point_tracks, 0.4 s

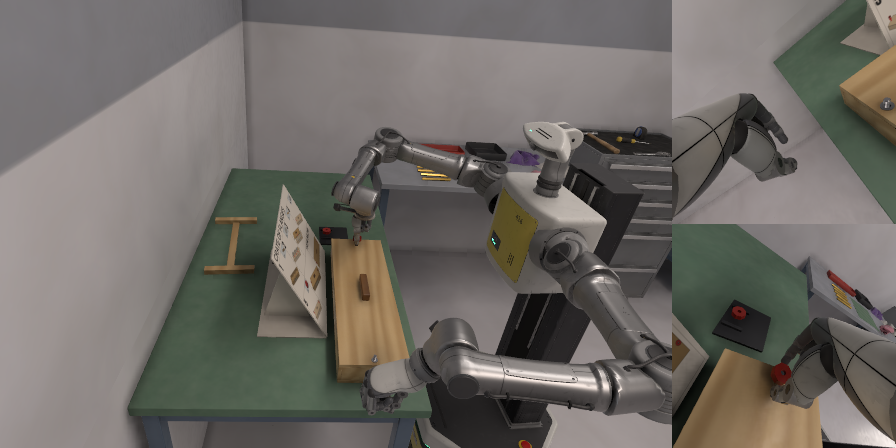R 74 47 1473, -9 86 50, 18 -48 86, 21, tips 14 25 134, 16 77 135, 7 47 80, -11 43 71. L 92 379 875, -7 86 51, 100 5 5, 14, tips 15 -29 134, 16 -72 135, 7 -47 80, -11 -43 71. Base. Camera 866, 7 -86 -51
0: (360.5, 206.4, 1.413)
1: (355.4, 239.5, 1.456)
2: (357.0, 233.5, 1.491)
3: (0.014, 0.025, 0.134)
4: (0.016, 0.077, 0.135)
5: (0.007, 0.047, 0.080)
6: (-0.011, 0.043, 0.071)
10: (387.2, 365.8, 0.813)
11: (387.5, 405.6, 0.875)
12: (371.4, 405.0, 0.874)
13: (0.015, -0.029, 0.134)
14: (0.016, -0.072, 0.135)
15: (0.007, -0.047, 0.080)
16: (-0.011, -0.043, 0.071)
base: (0.000, 0.000, 0.000)

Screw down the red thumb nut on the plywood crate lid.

0: (360.5, 206.4, 1.413)
1: (355.6, 238.9, 1.459)
2: (356.9, 234.1, 1.487)
3: (0.015, 0.031, 0.134)
4: (0.016, 0.072, 0.135)
5: (0.007, 0.047, 0.081)
10: (387.2, 365.8, 0.814)
11: (387.5, 405.5, 0.876)
12: (371.4, 405.0, 0.874)
16: (-0.011, -0.043, 0.072)
